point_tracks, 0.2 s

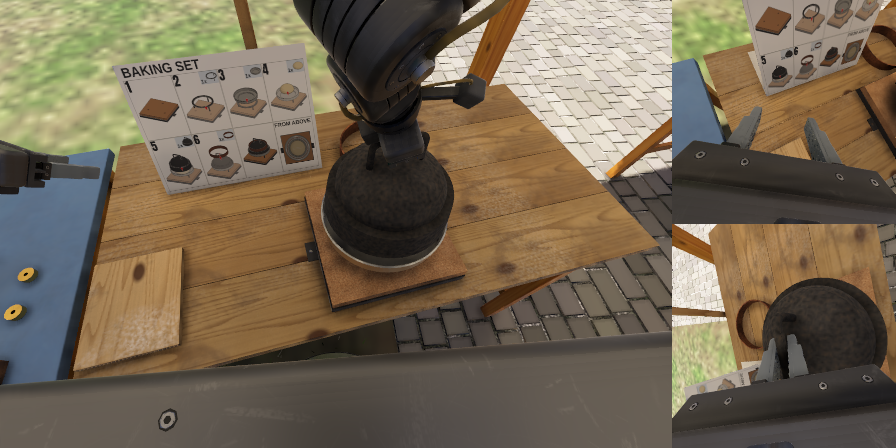R 105 -128 454, 31 7 95, 23 96 -15, 12. L -445 -97 485, 23 -10 97, 93 30 -19, 60. Base. Camera 607, 0 -53 -85
0: (391.1, 108.7, 0.341)
1: (398.2, 133.5, 0.457)
2: (403.4, 151.9, 0.452)
10: (-30.1, 157.0, 0.369)
11: (91.7, 172.2, 0.478)
12: (55.7, 159.7, 0.493)
base: (0.000, 0.000, 0.000)

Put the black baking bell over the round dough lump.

0: (391.1, 106.6, 0.337)
1: (399.3, 135.6, 0.452)
2: (402.6, 147.3, 0.449)
10: (-31.1, 157.4, 0.368)
11: (91.1, 172.5, 0.477)
12: (55.0, 160.0, 0.492)
